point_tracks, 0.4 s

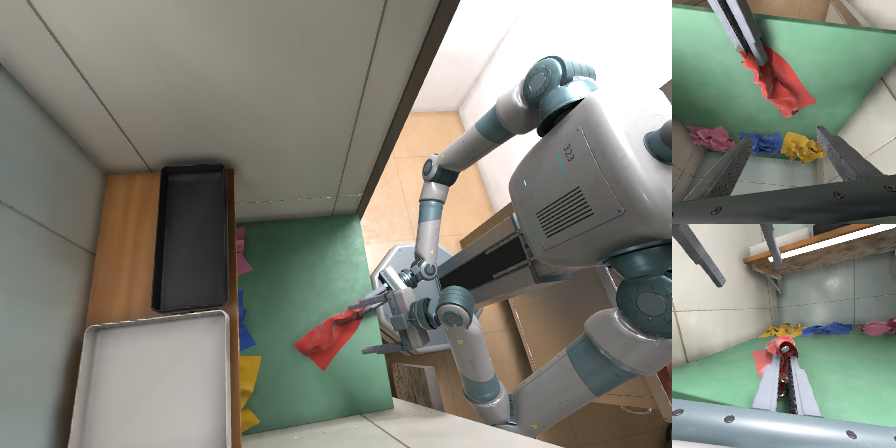R 72 263 1018, -85 43 -29, -52 -69 50, 13. L 64 267 844, -72 36 59, 31 93 -19, 100. Base. Camera 1850, 12 -40 -91
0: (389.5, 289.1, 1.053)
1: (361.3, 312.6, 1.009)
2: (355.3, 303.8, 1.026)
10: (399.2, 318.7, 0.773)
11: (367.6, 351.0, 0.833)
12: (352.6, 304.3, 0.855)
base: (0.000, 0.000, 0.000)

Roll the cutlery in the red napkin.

0: (389.8, 289.9, 1.051)
1: (360.9, 313.3, 1.013)
2: (356.0, 305.1, 1.020)
10: (399.2, 318.7, 0.773)
11: (367.6, 351.0, 0.833)
12: (352.5, 304.3, 0.855)
